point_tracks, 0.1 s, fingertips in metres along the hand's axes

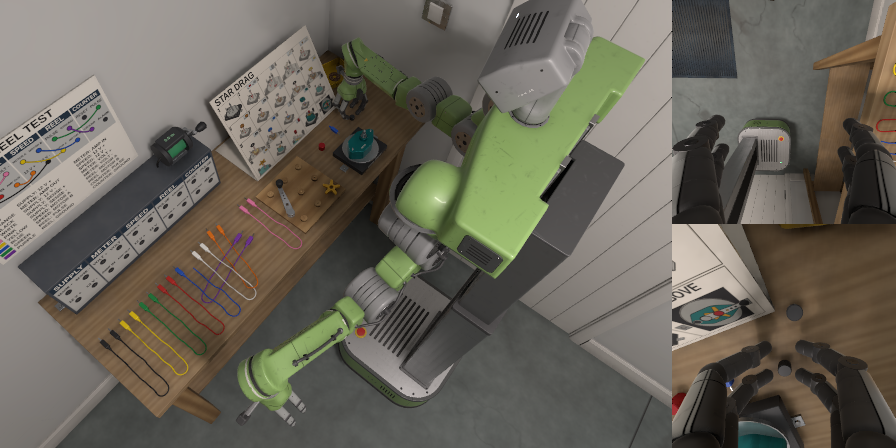R 48 -395 1662, -5 47 88, 84 -46 29, 25, tips 18 -21 146, 18 21 147, -18 21 147, -18 -21 146. L -145 392 1096, -5 46 89, -79 -57 25, 126, tips 18 74 147, 18 -74 147, -18 -74 147, -18 74 147. Base. Camera 1309, 4 -47 -88
0: (351.5, 84.6, 1.557)
1: (343.3, 112.1, 1.656)
2: (354.1, 107.1, 1.669)
3 thumb: (0.018, -0.021, 0.146)
4 index: (0.018, 0.021, 0.147)
5 middle: (-0.018, 0.021, 0.147)
6 ring: (-0.018, -0.021, 0.146)
10: (267.6, 385.2, 0.989)
11: (248.2, 372.9, 1.114)
12: (296.0, 414.5, 1.078)
13 thumb: (0.018, 0.074, 0.147)
14 index: (0.018, -0.074, 0.147)
15 middle: (-0.018, -0.074, 0.147)
16 ring: (-0.018, 0.074, 0.147)
base: (0.000, 0.000, 0.000)

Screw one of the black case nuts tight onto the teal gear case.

0: (351.2, 87.0, 1.566)
1: (343.0, 114.2, 1.665)
2: (353.9, 109.1, 1.678)
3 thumb: (0.018, -0.021, 0.147)
10: (267.5, 385.1, 0.989)
11: (248.1, 372.8, 1.114)
12: (295.9, 414.5, 1.078)
